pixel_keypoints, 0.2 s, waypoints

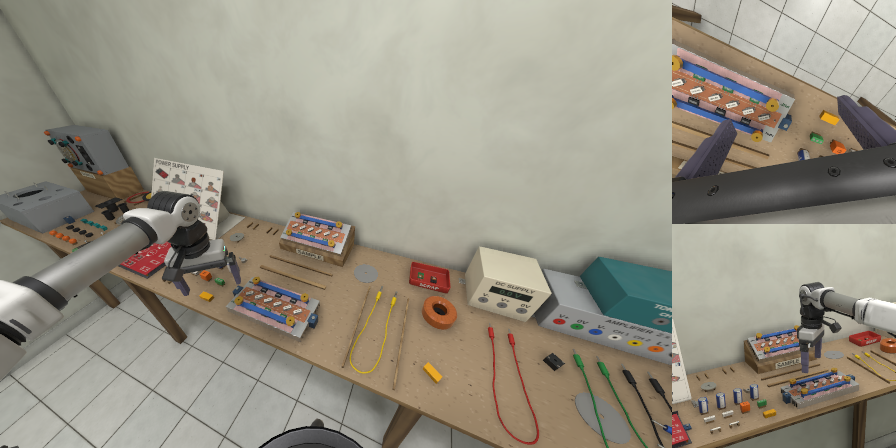R -312 152 566, -1 80 59, -96 17 -24, 110. Base. Camera 638, 0 -81 -59

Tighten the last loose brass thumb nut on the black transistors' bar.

done
